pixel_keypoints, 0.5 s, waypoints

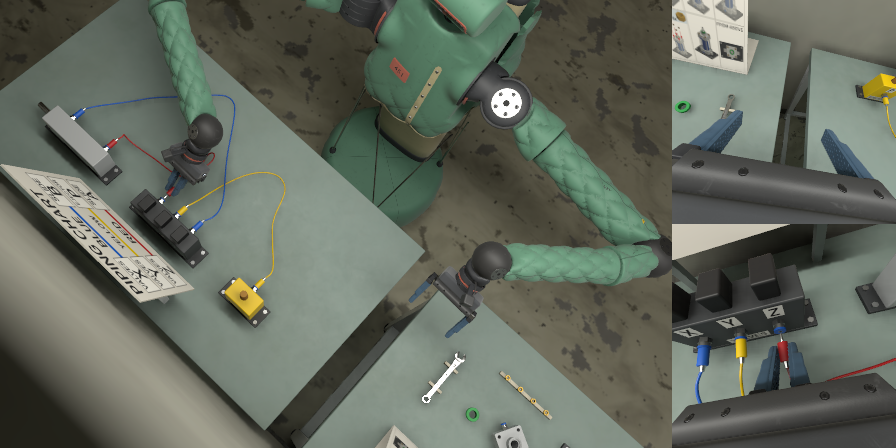R -443 -95 1626, -54 67 51, -73 -67 11, 13. L 233 222 1457, -57 67 48, -71 -69 11, 110. Camera 1634, 11 -28 -95

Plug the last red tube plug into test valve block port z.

R351404498336455498331447497 L627589500
